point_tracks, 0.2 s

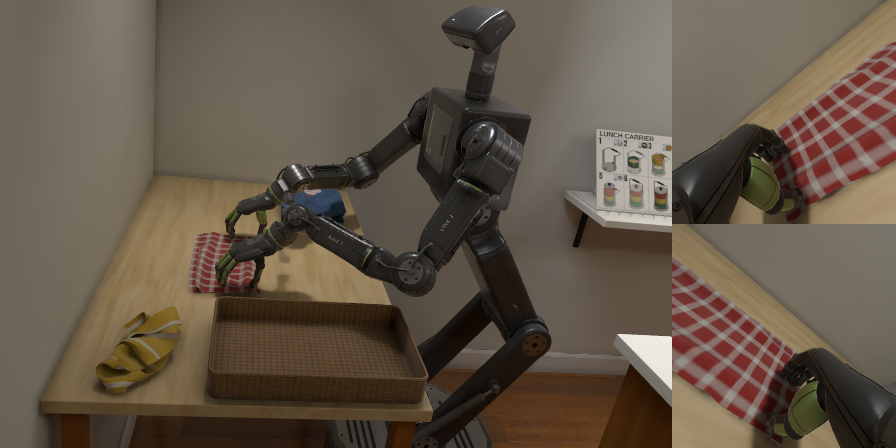R -259 35 1689, -26 90 36, -96 -19 -21, 54, tips 15 12 124, 21 81 125, 4 82 125, -12 82 121, -27 84 109. L -236 137 1445, -27 90 35, 96 20 22, 53, tips 16 -13 125, 21 -81 125, 4 -81 125, -12 -82 121, -28 -84 109. Base. Camera 722, 13 -92 -38
0: (252.6, 196.6, 1.646)
1: (256.7, 237.6, 1.697)
2: (230.8, 232.7, 1.681)
3: (0.015, 0.012, 0.124)
4: (0.021, 0.081, 0.125)
5: (0.004, 0.082, 0.125)
6: (-0.012, 0.082, 0.121)
7: (-0.027, 0.084, 0.109)
10: (248.5, 235.5, 1.403)
11: (252.6, 282.3, 1.453)
12: (222.7, 276.8, 1.437)
13: (0.016, -0.013, 0.125)
14: (0.021, -0.081, 0.125)
15: (0.004, -0.081, 0.125)
16: (-0.012, -0.082, 0.121)
17: (-0.028, -0.084, 0.109)
base: (0.000, 0.000, 0.000)

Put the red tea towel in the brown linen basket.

0: (253.9, 197.7, 1.648)
1: (258.7, 238.7, 1.700)
2: (231.4, 233.6, 1.684)
3: (0.015, 0.008, 0.124)
7: (-0.027, 0.083, 0.109)
10: (250.1, 237.3, 1.405)
11: (255.5, 284.3, 1.455)
12: (222.9, 278.4, 1.438)
13: (0.016, -0.006, 0.125)
14: (0.021, -0.082, 0.125)
